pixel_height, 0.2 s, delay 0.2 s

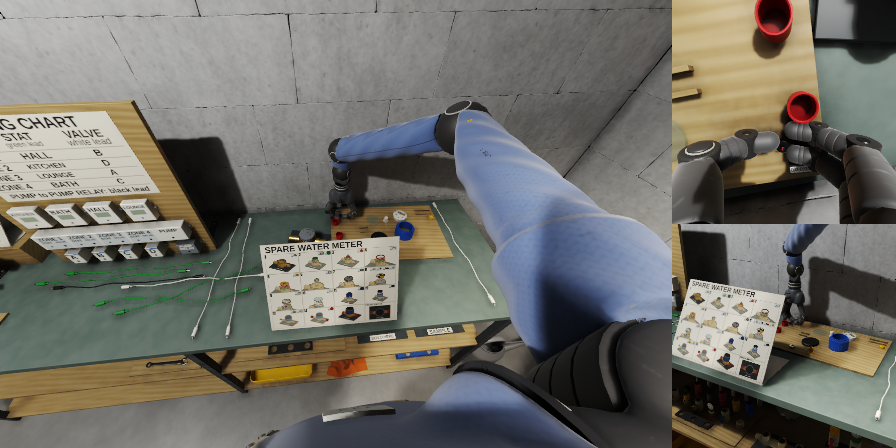R 21 813 819, 0 100 1, -98 0 19, 6, tips 0 -17 158, 15 10 159, -15 14 160. Base. Head -16 46. Camera 824, 0 72 69, 100 0 0

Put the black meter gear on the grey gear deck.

R340216015500500500498t500501500i500501500m500499500 B500500500 E501500
